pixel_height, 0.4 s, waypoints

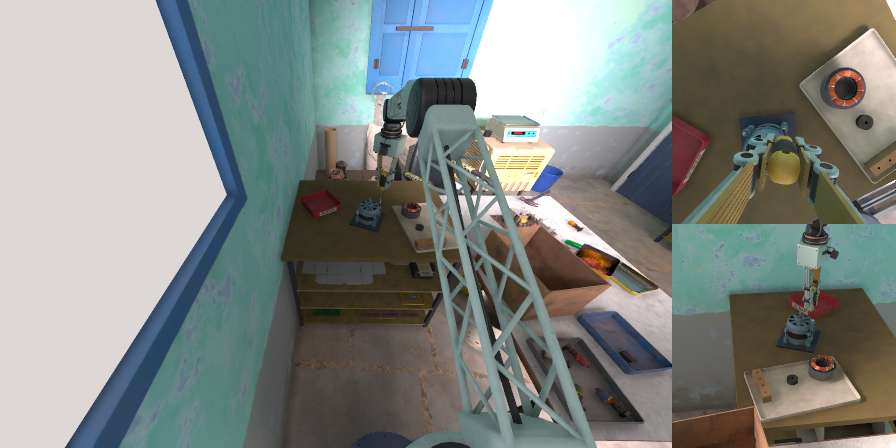R 236 617 1018, 0 100 1, 80 1 -60, 29. Base. Camera 837, 0 66 75, 100 0 0

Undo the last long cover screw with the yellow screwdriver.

R382181225500534500471 B500500500
